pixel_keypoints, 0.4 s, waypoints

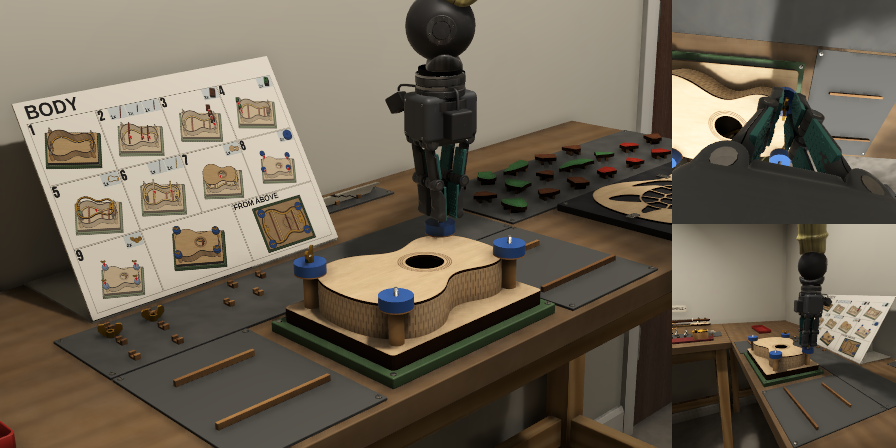R 137 -28 1397, 3 95 32, 87 -18 45, 13. Base. Camera 1437, -4 -94 -33

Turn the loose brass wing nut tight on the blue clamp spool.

R603321498592459498613452498 B500500500
